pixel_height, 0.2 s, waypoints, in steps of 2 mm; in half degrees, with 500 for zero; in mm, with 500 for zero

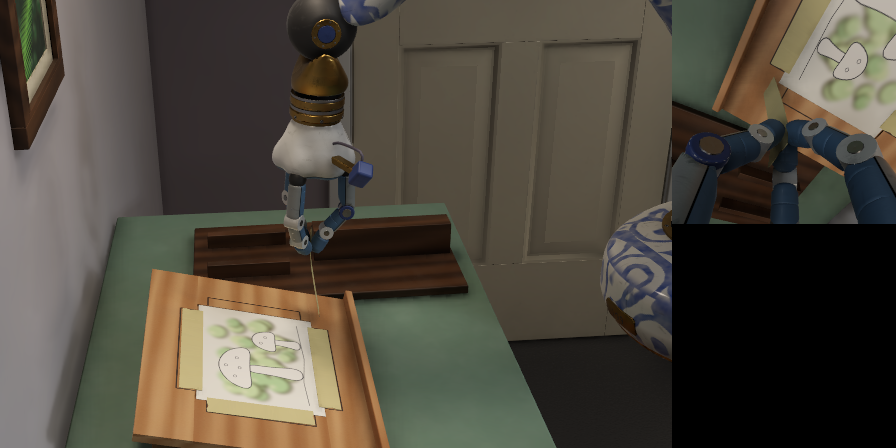R -35 531 1069, -7 100 -1, -99 -7 -8, 0, tips 0 -8 147, 7 5 147, -6 4 147. Camera 1472, 0 43 90, 100 1 0

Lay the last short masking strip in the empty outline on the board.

R301245466501497500500t500507497i493495496m507496496
